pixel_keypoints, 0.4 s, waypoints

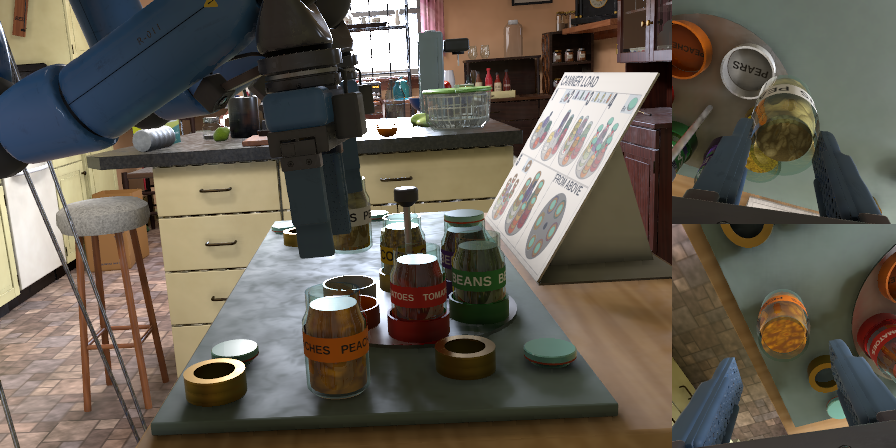R -9 6 619, 14 97 19, 19 -22 96, 69. L 13 -56 904, 15 96 22, -13 -20 97, 48. Base. Camera 290, -7 -98 -20

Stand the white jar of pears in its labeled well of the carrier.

R467302500477528500497493500 L491309449504451447509464453 B500499500
